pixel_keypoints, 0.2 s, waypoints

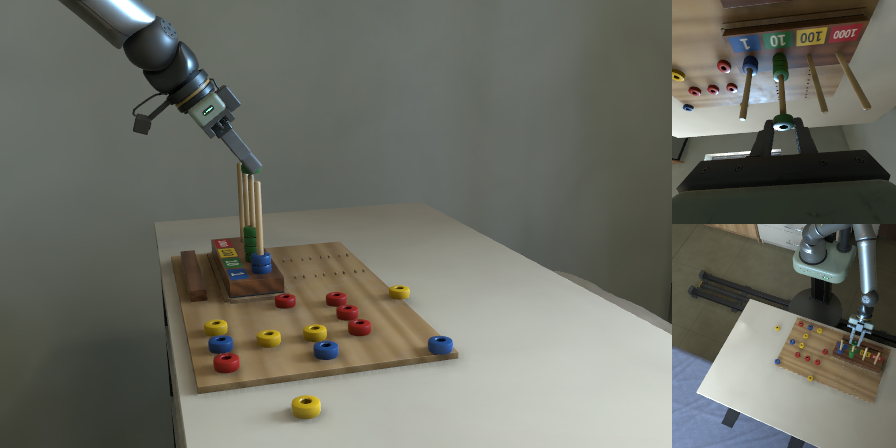R -131 -95 1117, 59 73 35, -26 -23 94, 28. Base. Camera 371, -2 -97 -24

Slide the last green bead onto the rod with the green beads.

R362322501414415513412412490 B500500500
